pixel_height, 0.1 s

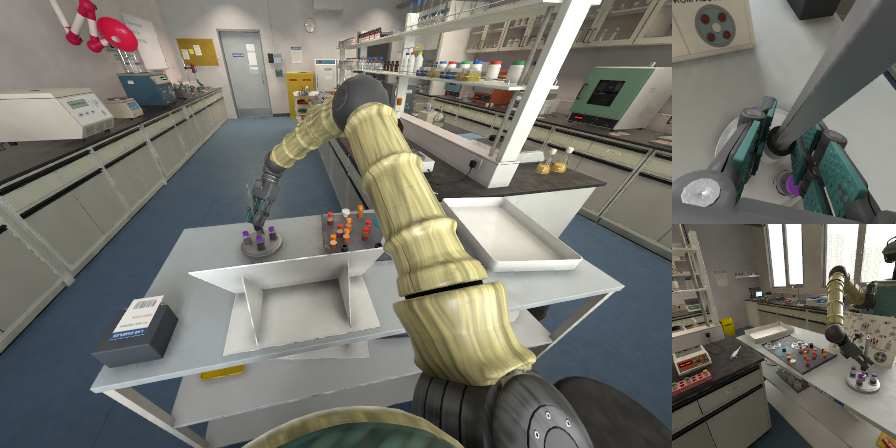R -301 477 683, -31 72 -62, -89 0 45, 27. Base. Head -37 36. Camera 607, 0 59 81, 100 0 0

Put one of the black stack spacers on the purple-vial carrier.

R256225101500500500490 B500500500
